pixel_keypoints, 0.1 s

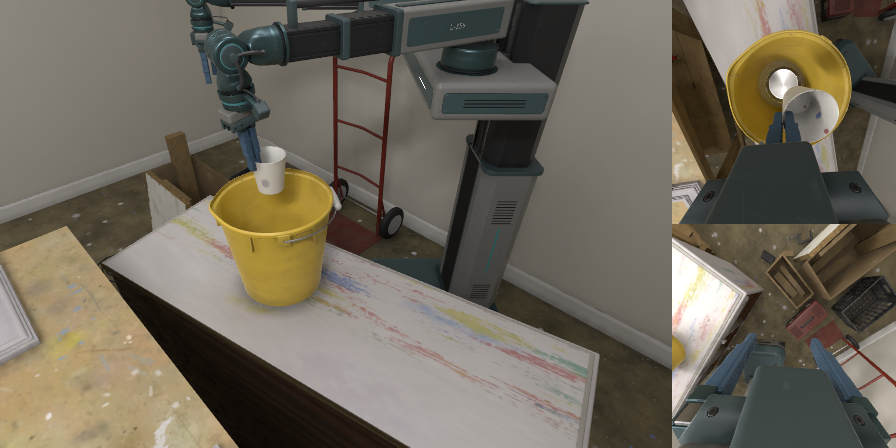R -416 -498 1365, 0 80 61, 0 -61 80, 80. L -176 -130 881, 7 73 68, 68 -53 50, 4. Camera 794, 0 -80 -61

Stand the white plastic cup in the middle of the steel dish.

R369220500372285500379270500 L410333500426406497419412501
